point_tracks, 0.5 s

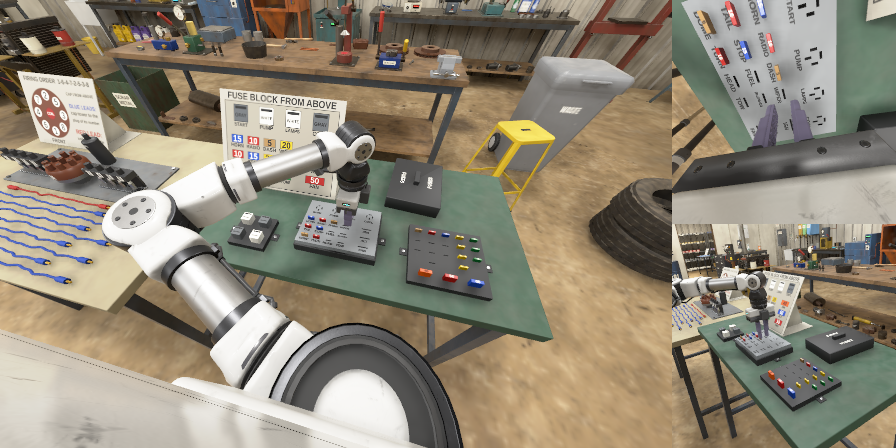R 36 -17 612, 0 64 77, 24 -75 62, 20. Base. Camera 541, 0 -64 -77
0: (350.6, 182.7, 0.519)
1: (346.7, 222.2, 0.599)
2: (349.7, 211.5, 0.624)
base: (0.000, 0.000, 0.000)

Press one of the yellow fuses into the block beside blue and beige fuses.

0: (402.5, 192.2, 0.496)
1: (391.3, 231.9, 0.577)
2: (392.6, 220.4, 0.601)
